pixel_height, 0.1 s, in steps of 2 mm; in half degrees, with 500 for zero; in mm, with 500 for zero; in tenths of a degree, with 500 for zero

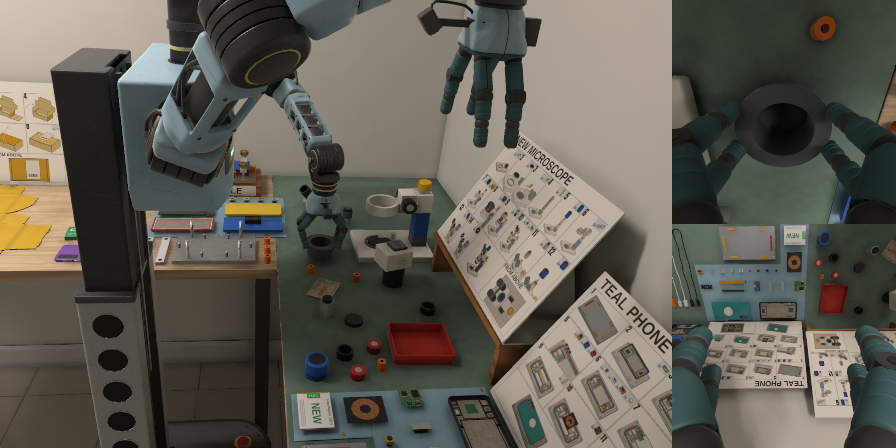R 190 189 680, 0 100 0, -12 0 99, 112, tips 19 -66 131, 19 66 131, -19 66 131, -19 -66 131. L 10 682 1237, 0 100 0, -99 0 -13, 66, tips 19 40 131, 19 -43 131, -19 -41 131, -19 41 131. Base. Camera 1530, 3 46 89, 100 -7 0

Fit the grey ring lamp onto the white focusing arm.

R475118671 L325224446500487500485t499488499i500522497m500520497r500479497 B500500500
